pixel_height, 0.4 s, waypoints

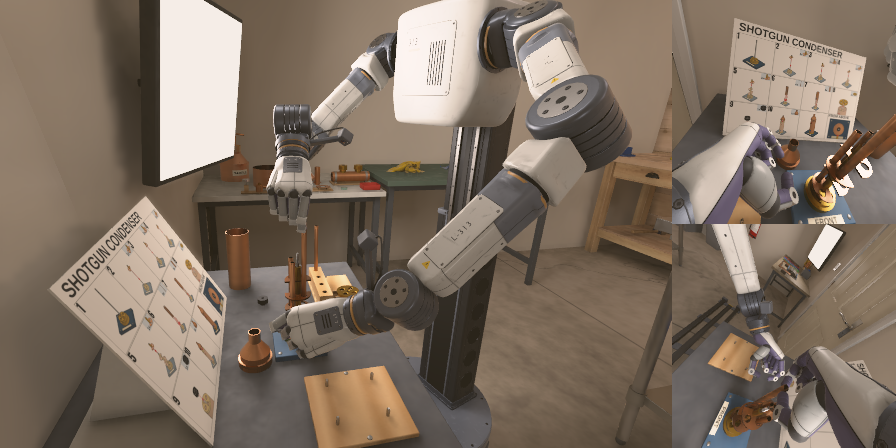R -58 225 630, 2 100 -7, 6 -7 -100, 0, tips 18 35 106, 19 54 108, 7 45 63, -11 43 56, -22 42 51. L -55 369 553, -30 64 70, 92 0 39, 11, tips 18 -28 107, 18 -66 108, 6 -43 74, -10 -40 66, -21 -39 59. Base. Camera 464, 1 31 95, 100 -3 0

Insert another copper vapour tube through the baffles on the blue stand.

R300243217t501507496i501494496m500500500r500499500l501499501 L298324096500500500501t500500500i500500500m500500500r500500500l500500499 B500500500
